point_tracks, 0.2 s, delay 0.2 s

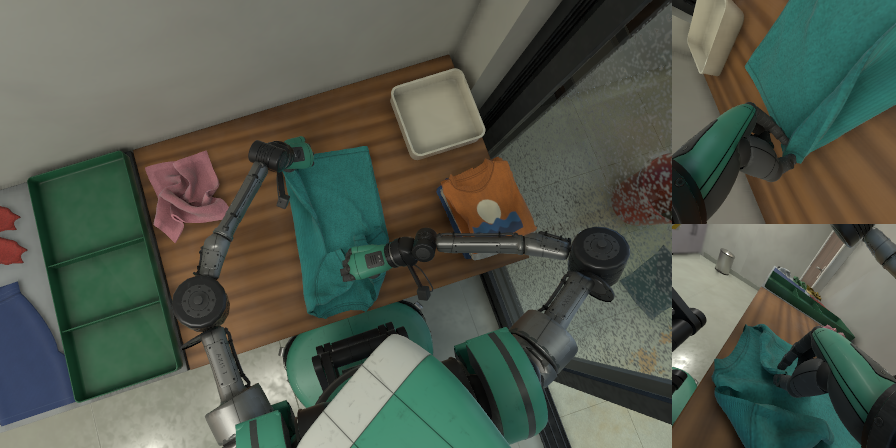R 38 132 1121, -33 31 89, -92 11 -38, 0, tips 14 38 125, 16 58 125, 6 45 68, -10 42 60, -22 40 55. L -118 -154 1170, -37 -1 93, -90 22 -36, 6, tips 15 -32 124, 16 -62 125, 6 -44 69, -10 -40 61, -22 -40 56. Base. Camera 1164, 0 -17 -99
0: (369.6, 265.1, 1.014)
1: (354.0, 275.7, 1.125)
2: (346.7, 276.9, 1.117)
3: (0.014, 0.038, 0.125)
4: (0.016, 0.058, 0.125)
5: (0.006, 0.045, 0.068)
6: (-0.010, 0.042, 0.060)
7: (-0.022, 0.040, 0.055)
10: (303.7, 157.8, 1.059)
11: (284.5, 164.3, 1.165)
12: (294.1, 162.5, 1.175)
13: (0.015, -0.032, 0.124)
14: (0.016, -0.062, 0.125)
15: (0.006, -0.044, 0.069)
16: (-0.010, -0.040, 0.061)
17: (-0.022, -0.040, 0.056)
base: (0.000, 0.000, 0.000)

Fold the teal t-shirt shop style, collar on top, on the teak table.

0: (372.6, 264.3, 1.015)
1: (358.9, 274.6, 1.128)
2: (346.8, 276.6, 1.115)
3: (0.015, 0.026, 0.124)
4: (0.015, 0.067, 0.125)
5: (0.006, 0.044, 0.074)
6: (-0.010, 0.042, 0.064)
7: (-0.021, 0.040, 0.059)
10: (305.8, 157.1, 1.059)
11: (284.7, 163.9, 1.164)
12: (297.7, 161.5, 1.177)
13: (0.015, -0.026, 0.124)
14: (0.015, -0.067, 0.125)
15: (0.006, -0.045, 0.073)
16: (-0.010, -0.040, 0.066)
17: (-0.021, -0.039, 0.057)
